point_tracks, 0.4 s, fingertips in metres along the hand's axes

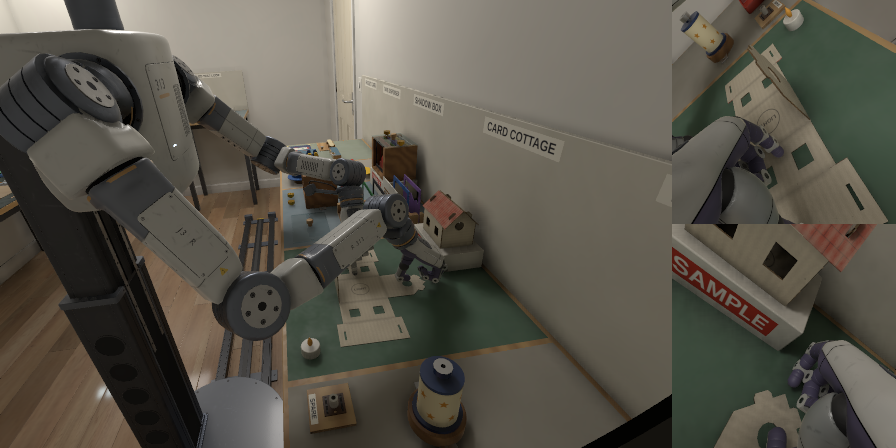R 196 137 790, -3 89 46, 99 -3 12, 27, tips 16 18 106, 17 76 107, 6 43 74, -10 40 66, -21 39 60. L 40 91 861, 5 85 52, -14 -51 85, 50, tips 15 -2 125, 15 -91 125, 6 -44 74, -10 -40 66, -22 -39 60. Base. Camera 504, -5 -88 -47
0: (425.6, 237.0, 0.734)
1: (408.2, 281.3, 0.787)
2: (427.2, 280.3, 0.793)
3 thumb: (0.016, 0.018, 0.106)
4 index: (0.017, 0.076, 0.107)
5 middle: (0.006, 0.043, 0.074)
6 ring: (-0.010, 0.040, 0.066)
7 little: (-0.021, 0.039, 0.060)
10: (349.2, 218.5, 0.799)
11: (348.2, 250.5, 0.891)
12: (353.0, 266.8, 0.831)
13 thumb: (0.015, -0.002, 0.125)
14 index: (0.015, -0.091, 0.125)
15 middle: (0.006, -0.044, 0.074)
16 ring: (-0.010, -0.040, 0.066)
17 little: (-0.022, -0.039, 0.060)
base: (0.000, 0.000, 0.000)

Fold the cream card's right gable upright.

0: (425.8, 238.1, 0.736)
1: (408.4, 282.3, 0.789)
2: (427.5, 281.3, 0.794)
6 ring: (-0.010, 0.040, 0.065)
7 little: (-0.021, 0.039, 0.059)
10: (349.4, 223.1, 0.804)
11: (347.8, 253.3, 0.899)
12: (352.4, 269.7, 0.843)
14 index: (0.016, -0.084, 0.127)
17 little: (-0.021, -0.039, 0.060)
